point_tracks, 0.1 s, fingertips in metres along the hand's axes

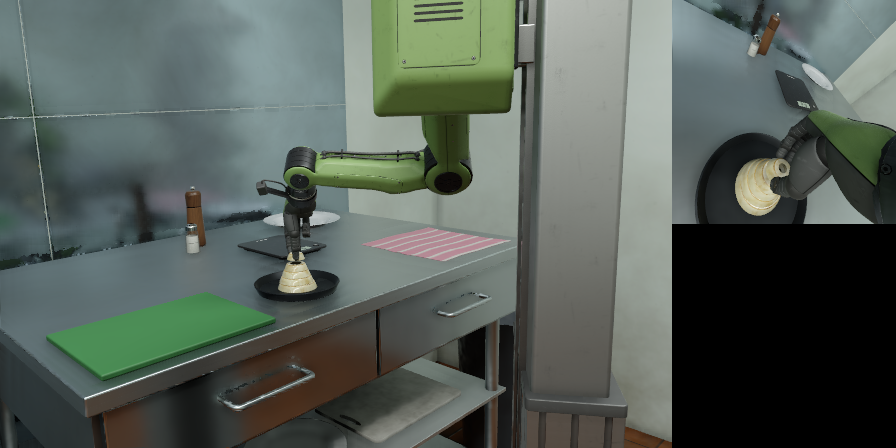R -91 61 1345, 3 98 20, -14 -19 97, 26, tips 15 25 125, 23 66 125, 6 67 126, -10 41 61. Base. Camera 411, -3 -98 -20
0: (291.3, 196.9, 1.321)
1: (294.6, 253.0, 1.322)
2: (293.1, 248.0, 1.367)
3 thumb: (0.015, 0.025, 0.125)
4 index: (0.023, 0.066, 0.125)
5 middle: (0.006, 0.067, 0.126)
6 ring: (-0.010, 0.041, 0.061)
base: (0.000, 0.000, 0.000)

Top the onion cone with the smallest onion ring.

0: (291.5, 200.2, 1.323)
1: (294.7, 255.3, 1.331)
2: (293.1, 252.0, 1.361)
3 thumb: (0.015, 0.029, 0.123)
4 index: (0.023, 0.065, 0.125)
5 middle: (0.006, 0.064, 0.125)
